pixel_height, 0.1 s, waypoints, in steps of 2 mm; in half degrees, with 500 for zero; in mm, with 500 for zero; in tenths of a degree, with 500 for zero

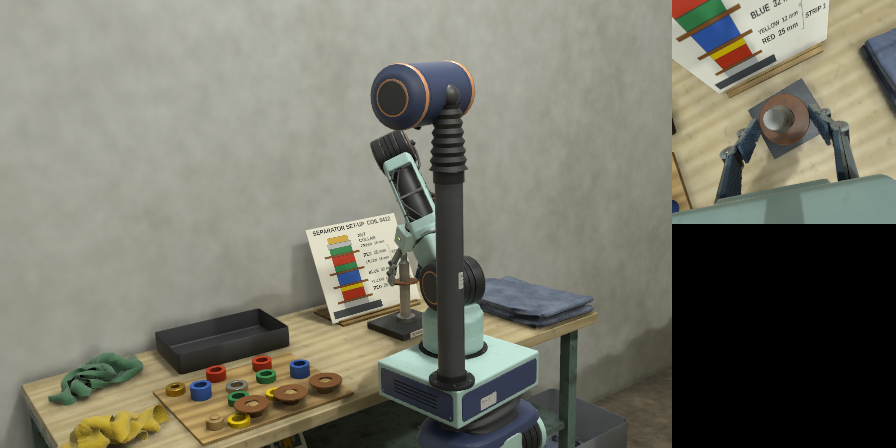R 180 647 2111, -15 92 37, 92 -1 39, 83. Base. Camera 1674, -1 22 98, 100 5 0

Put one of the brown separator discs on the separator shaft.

R405287496500500501490 B500500500
